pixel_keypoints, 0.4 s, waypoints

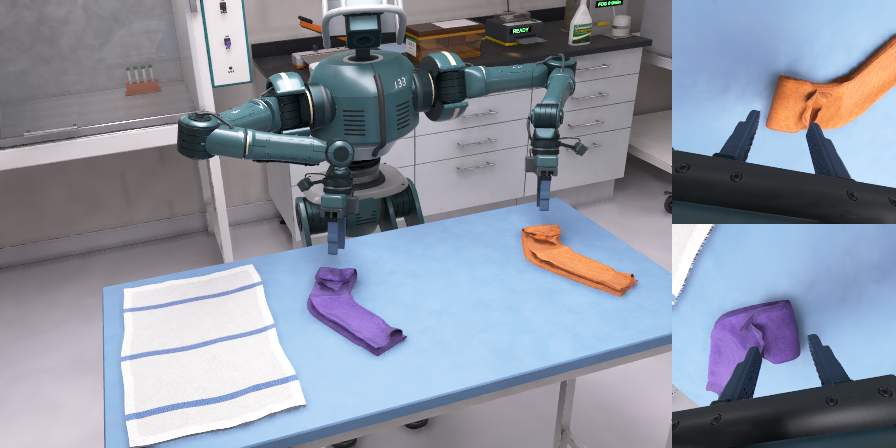R 1 49 1518, -2 98 18, 25 -17 95, 55. L 500 -49 1649, 0 98 18, -18 18 -97, 55. Base. Camera 1648, -5 -89 -45

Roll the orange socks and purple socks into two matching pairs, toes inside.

R504481526495561508503561508 L707423524706494507703497507 B500500500
